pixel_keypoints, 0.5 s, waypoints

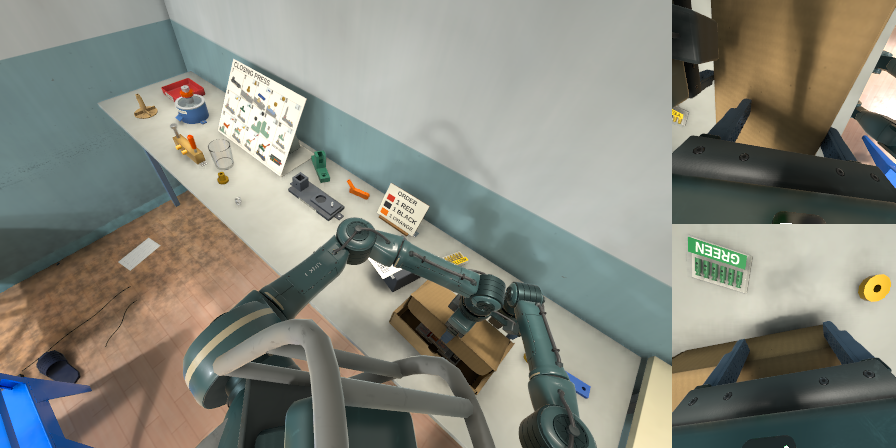R 455 288 897, 5 56 83, 68 59 -44, 101. L 318 271 811, -1 61 80, -74 53 -41, 85. Base. Camera 931, 4 -63 -78

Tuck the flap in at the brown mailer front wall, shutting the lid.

R670625501635623500672668500 L621646514601679535623641509
